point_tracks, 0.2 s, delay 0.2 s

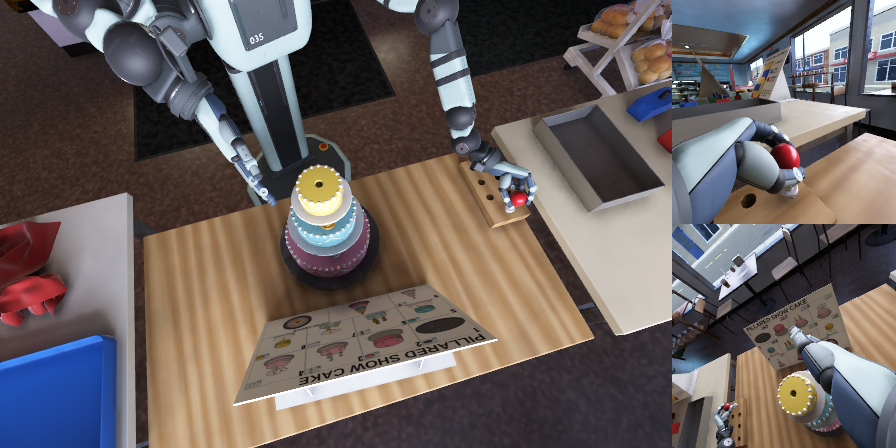R -78 -119 448, 95 -4 30, -3 98 21, 25, tips 47 87 62, 23 121 81, 4 128 86, -15 121 82. L 458 -57 779, 27 93 24, -94 20 26, 23, tips 13 -20 104, 19 -55 105, 5 -57 105, -8 -34 50. Base. Camera 799, -5 -40 -91
0: (190.1, 136.5, 0.412)
1: (281.0, 124.0, 0.443)
2: (281.3, 156.4, 0.453)
3: (0.047, 0.087, 0.062)
4: (0.023, 0.121, 0.081)
5: (0.004, 0.128, 0.086)
6: (-0.015, 0.121, 0.082)
10: (511.6, 153.1, 0.750)
11: (508.4, 202.3, 0.785)
12: (527.3, 198.5, 0.774)
13: (0.013, -0.020, 0.104)
14: (0.019, -0.055, 0.105)
15: (0.005, -0.057, 0.105)
16: (-0.008, -0.034, 0.050)
base: (0.000, 0.000, 0.000)

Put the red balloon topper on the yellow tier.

0: (190.0, 136.4, 0.412)
1: (280.9, 123.9, 0.443)
2: (281.2, 156.2, 0.453)
3: (0.046, 0.087, 0.062)
5: (0.004, 0.129, 0.086)
10: (516.1, 147.6, 0.730)
11: (516.0, 197.6, 0.763)
12: (528.8, 195.0, 0.755)
13: (0.013, -0.031, 0.102)
14: (0.019, -0.051, 0.104)
15: (0.005, -0.051, 0.103)
16: (-0.008, -0.035, 0.047)
